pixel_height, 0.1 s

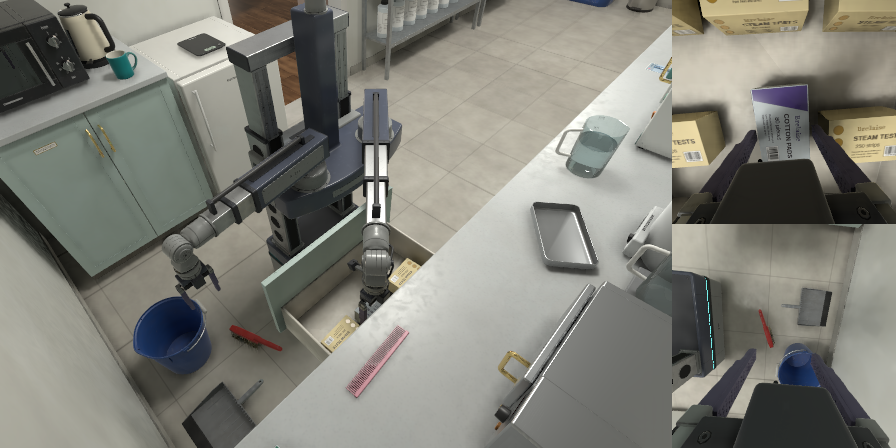R -452 1024 629, 0 100 0, -71 0 -70, 80. L 63 1024 564, 0 100 -1, -66 -1 -75, 80. Camera 1072, -3 75 66, 100 5 0

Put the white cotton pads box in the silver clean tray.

R204295047500500500500 L372310048501500499460
